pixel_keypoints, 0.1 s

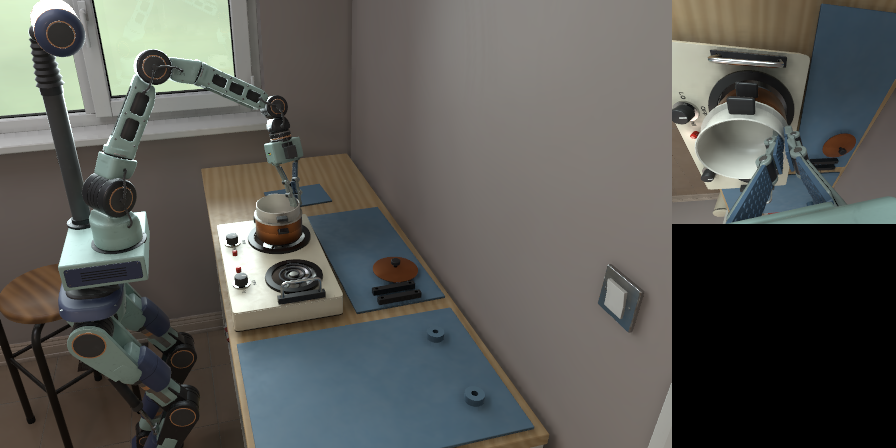R -124 -73 1819, 21 95 22, 82 -29 49, 4. Base. Camera 1009, 0 -87 -49

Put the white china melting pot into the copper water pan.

R450406500453466498464461502 B500500500
